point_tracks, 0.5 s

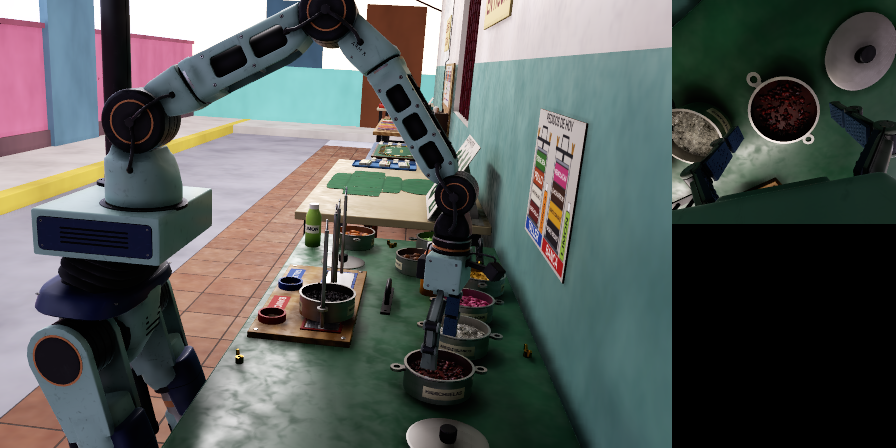R 180 220 1086, -6 97 25, -39 21 -90, 138. Base. Camera 548, 5 -97 -25
0: (445.8, 284.7, 1.056)
1: (448.9, 333.0, 1.157)
2: (426.7, 368.6, 1.015)
base: (0.000, 0.000, 0.000)

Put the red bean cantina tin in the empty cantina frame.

0: (444.8, 305.6, 1.065)
1: (448.4, 351.9, 1.165)
2: (425.5, 389.5, 1.024)
